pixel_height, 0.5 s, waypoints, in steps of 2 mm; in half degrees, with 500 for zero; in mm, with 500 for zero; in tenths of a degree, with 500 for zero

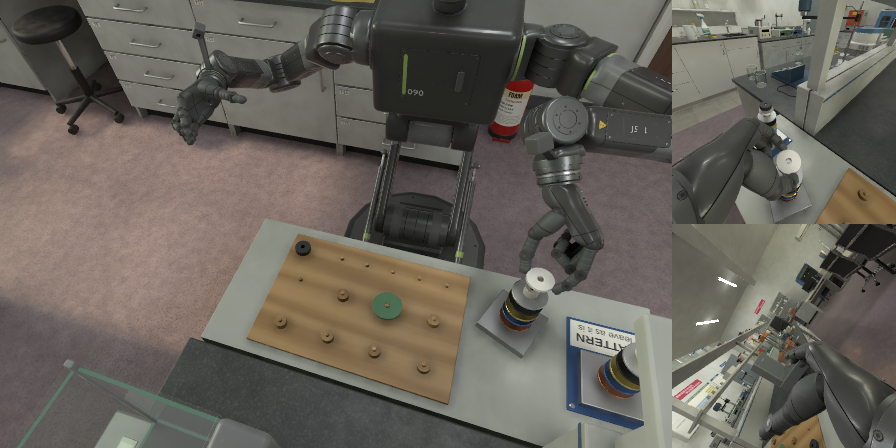R -251 469 643, 64 -15 -75, -76 -2 -65, 96, tips 15 -12 123, 21 106 124, 4 106 125, -13 107 122, -28 104 102. L 280 552 325, -41 80 -43, -71 2 71, 22, tips 15 -21 124, 15 -72 125, 7 -44 63, -10 -42 57, -22 -41 51. Base. Camera 1513, -4 78 62, 100 5 0

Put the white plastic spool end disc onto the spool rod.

R212111522500500501500 L541276479500500500485t500493499i501507499m500500500r500500500l501501502 B500500500
